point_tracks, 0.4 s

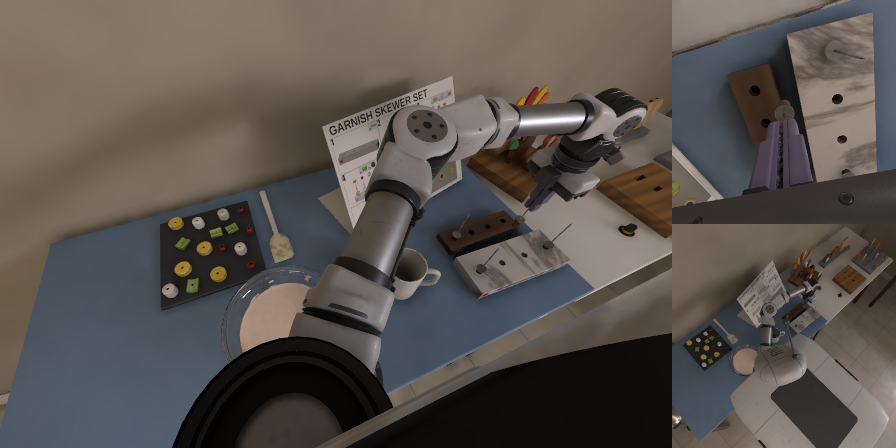R 455 -45 634, 0 61 79, 34 75 -57, 2. Base. Head -22 52. Camera 606, 0 -61 -79
0: (567.4, 162.6, 0.538)
1: (528.9, 200.1, 0.640)
2: (535.9, 206.7, 0.627)
base: (0.000, 0.000, 0.000)
head: (-0.385, 0.908)

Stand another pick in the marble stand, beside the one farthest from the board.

0: (584.6, 187.9, 0.495)
1: (540.2, 224.1, 0.596)
2: (547.4, 231.1, 0.585)
